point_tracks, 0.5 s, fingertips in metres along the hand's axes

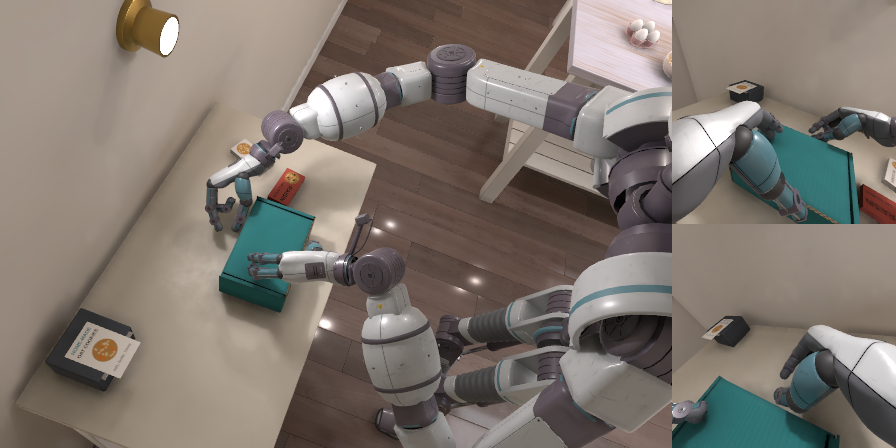R -256 0 1188, -7 98 19, -100 -7 -2, 7, tips 21 39 153, 24 77 155, 9 54 93. L -116 65 1129, -42 -14 90, 89 -23 39, 119, tips 21 14 152, 30 -130 153, 6 -131 155. Base. Camera 1112, 20 -51 -84
0: (227.9, 171.9, 1.165)
1: (231.9, 223.2, 1.188)
2: (220.5, 222.4, 1.187)
3 thumb: (0.021, 0.039, 0.153)
4 index: (0.024, 0.077, 0.155)
5 middle: (0.009, 0.054, 0.093)
10: (302.9, 263.6, 1.021)
11: (311.5, 244.7, 1.155)
12: (253.5, 260.3, 1.102)
13 thumb: (0.021, 0.014, 0.152)
14 index: (0.030, -0.130, 0.153)
15 middle: (0.006, -0.131, 0.155)
base: (0.000, 0.000, 0.000)

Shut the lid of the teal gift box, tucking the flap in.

0: (227.7, 171.9, 1.165)
1: (231.8, 223.3, 1.188)
2: (220.4, 222.5, 1.187)
3 thumb: (0.021, 0.038, 0.153)
5 middle: (0.009, 0.054, 0.092)
10: (301.8, 260.6, 0.999)
11: (306.7, 243.5, 1.130)
12: (255.6, 256.0, 1.083)
13 thumb: (0.021, -0.001, 0.153)
14 index: (0.030, -0.115, 0.154)
15 middle: (0.006, -0.121, 0.154)
